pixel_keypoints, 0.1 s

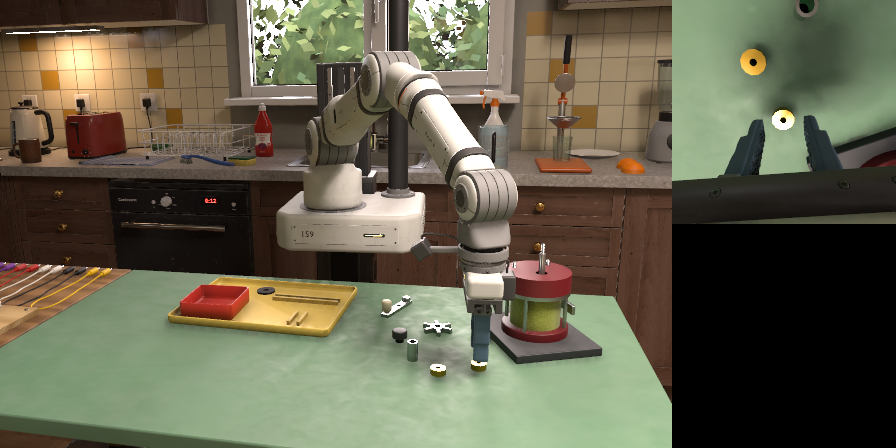R 209 178 923, 2 97 25, 14 -25 96, 36. Base. Camera 438, -2 -97 -24

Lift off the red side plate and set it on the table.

R649497489639635470652601505 B500500500
